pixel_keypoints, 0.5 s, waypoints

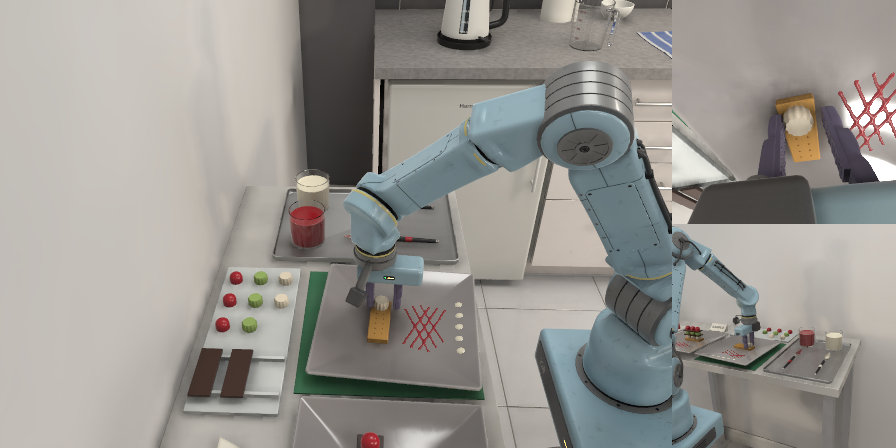R 65 128 1015, 2 81 59, 99 7 -13, 33. Camera 728, -2 -81 -58

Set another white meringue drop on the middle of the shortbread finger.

R527506487510591488542593488
